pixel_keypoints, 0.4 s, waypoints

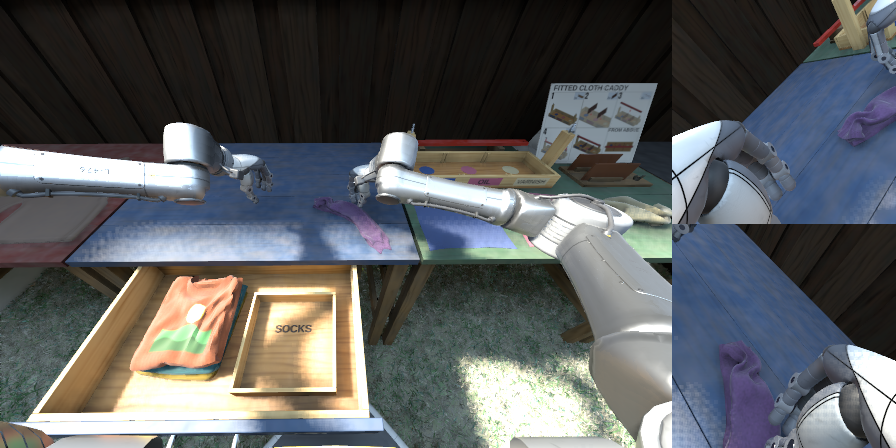R 68 -71 687, -1 69 72, -42 -66 63, 10, tips 16 37 134, 25 64 135, 6 64 136, -11 64 131. L -214 -89 639, 4 63 78, -36 73 -58, 35, tips 14 -25 135, 25 -76 136, 6 -76 135, -12 -77 132. Base. Head 0 45. Camera 1301, 0 -70 -71

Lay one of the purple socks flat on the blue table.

R525413501522468505520461497t500500500i500500500m500500500r500500500 L412404479420470476433448485t500500500 B518510499 E499500
